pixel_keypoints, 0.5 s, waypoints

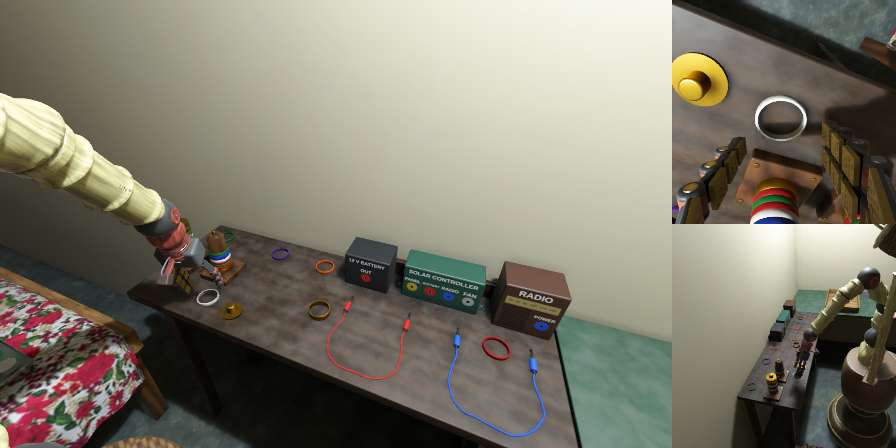R -365 164 829, 1 64 77, -100 2 0, 76. Camera 630, -1 -85 -53

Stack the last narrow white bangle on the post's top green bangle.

R354565520383599518357599518
